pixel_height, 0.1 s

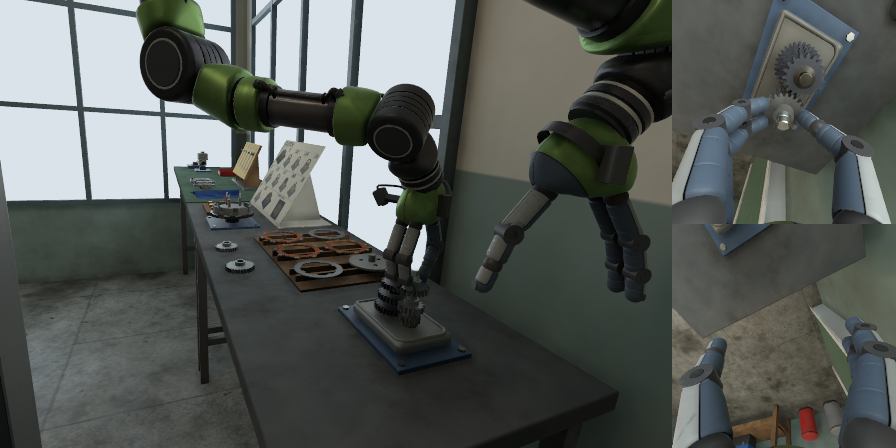R 227 131 353, 0 100 0, 100 0 7, 126, tips 0 -75 146, 12 74 147, -12 74 147. L 133 211 548, 0 100 0, 72 0 69, 30, tips 0 23 144, 12 -25 147, -12 -25 147. Base. Camera 319, 1 24 97, 100 -6 0

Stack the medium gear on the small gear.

R556279188 L412281098500500500485t500467483i500529488m500529488 B500500500
